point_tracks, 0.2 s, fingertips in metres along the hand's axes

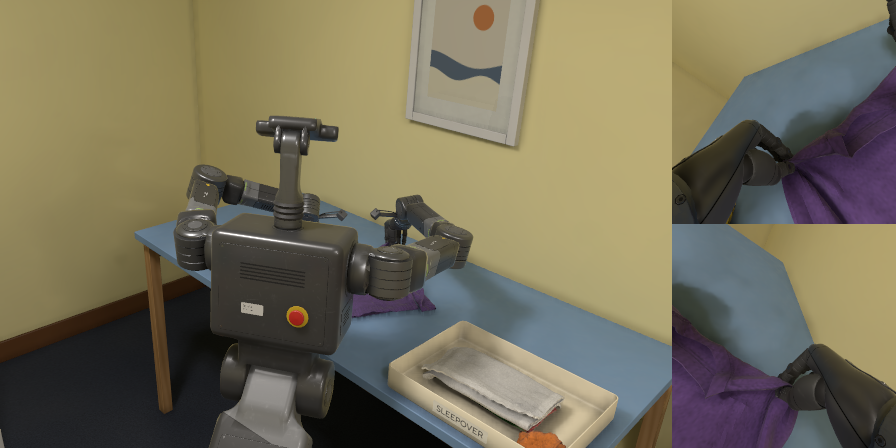R 178 82 2085, -4 90 43, -19 -43 88, 0, tips 14 43 124, 22 51 126, 8 52 128, -12 47 122, -28 49 109. L -72 87 2052, -3 91 42, -1 42 -91, 0, tips 17 -42 125, 23 -53 126, 8 -50 127, -13 -47 122, -28 -49 109. Base. Camera 1721, 3 -92 -40
0: (392.7, 214.6, 2.034)
1: (390.5, 249.5, 2.076)
2: (388.8, 246.6, 2.094)
3 thumb: (0.014, 0.043, 0.124)
4 index: (0.022, 0.051, 0.126)
5 middle: (0.008, 0.052, 0.128)
6 ring: (-0.012, 0.047, 0.122)
7 little: (-0.028, 0.049, 0.109)
10: (313.2, 216.2, 2.001)
11: (312.5, 251.6, 2.043)
12: (312.7, 248.8, 2.061)
13 thumb: (0.017, -0.042, 0.125)
14 index: (0.023, -0.053, 0.126)
15 middle: (0.008, -0.050, 0.127)
16 ring: (-0.013, -0.047, 0.122)
17 little: (-0.028, -0.049, 0.109)
base: (0.000, 0.000, 0.000)

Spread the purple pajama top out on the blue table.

0: (390.4, 214.5, 2.063)
1: (389.1, 249.6, 2.099)
2: (387.5, 247.1, 2.117)
3 thumb: (0.019, 0.074, 0.109)
4 index: (0.019, 0.032, 0.117)
5 middle: (0.005, 0.039, 0.120)
6 ring: (-0.012, 0.048, 0.122)
7 little: (-0.028, 0.048, 0.109)
10: (312.7, 216.1, 2.030)
11: (311.8, 251.7, 2.066)
12: (312.1, 249.2, 2.084)
13 thumb: (0.019, -0.076, 0.108)
14 index: (0.019, -0.034, 0.118)
15 middle: (0.005, -0.038, 0.120)
